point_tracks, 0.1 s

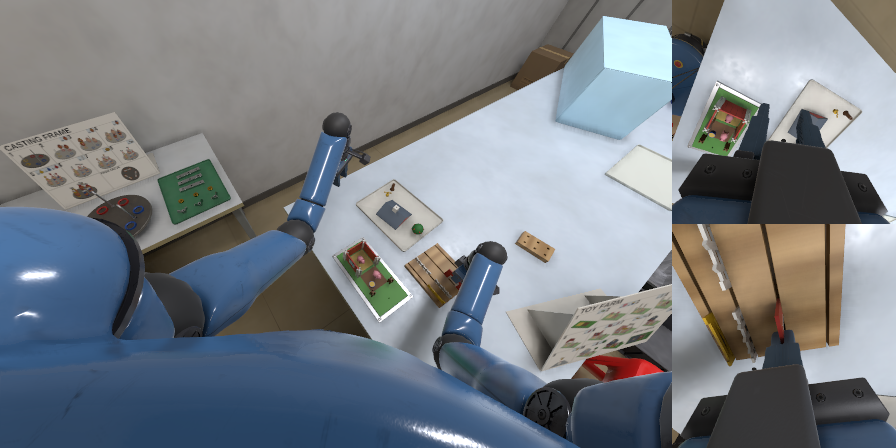R 458 207 851, 0 53 85, 84 -46 28, 3. L 13 -166 808, 5 43 90, 53 -78 34, 36. Base. Camera 893, 0 -53 -85
0: (472.0, 265.8, 0.749)
1: (453.6, 279.0, 0.848)
2: (457.8, 275.8, 0.854)
10: (337.5, 153.6, 0.700)
11: (342.7, 171.7, 0.818)
12: (334.5, 182.7, 0.799)
base: (0.000, 0.000, 0.000)

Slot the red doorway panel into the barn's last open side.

0: (472.6, 265.3, 0.746)
1: (454.4, 278.4, 0.845)
2: (458.0, 275.6, 0.850)
10: (337.5, 153.5, 0.700)
11: (342.8, 171.7, 0.818)
12: (334.6, 182.7, 0.799)
